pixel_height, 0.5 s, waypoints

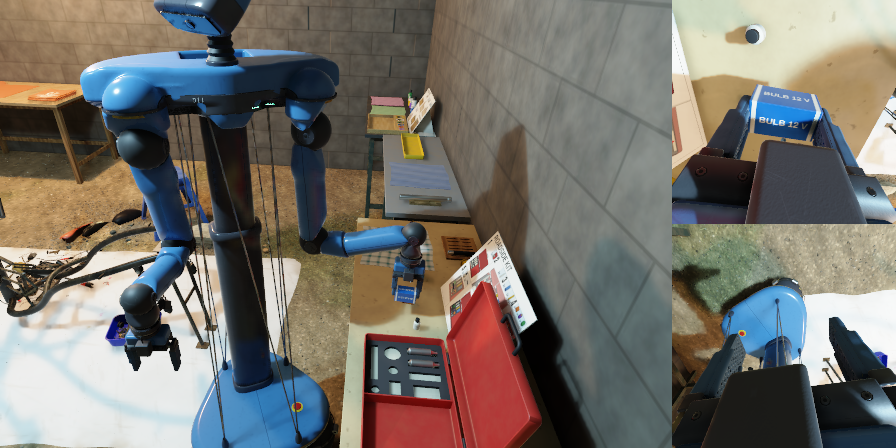R -452 885 745, 0 100 0, -100 0 -2, 94. L 251 884 1055, 0 100 1, -98 0 19, 67. Base. Camera 980, 1 51 86, 100 -2 0

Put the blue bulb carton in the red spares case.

R156363095500500500500 L419332099499493500490 B500500500
